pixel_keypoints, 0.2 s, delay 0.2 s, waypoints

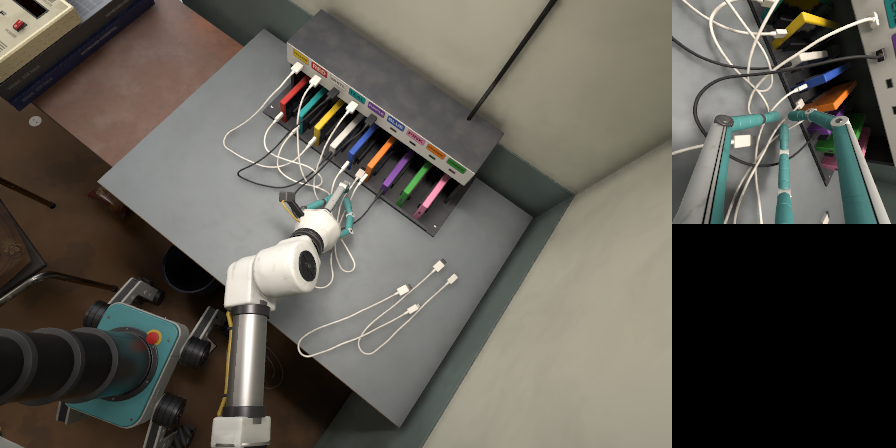R 13 -59 874, 30 -44 85, 95 1 -33, 14, tips 0 -13 199, 12 7 200, -12 7 200. Base. Camera 841, 8 -31 -95

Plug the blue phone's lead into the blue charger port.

R488497502500459500512459503t500503500i496498499m504498499 B500499500
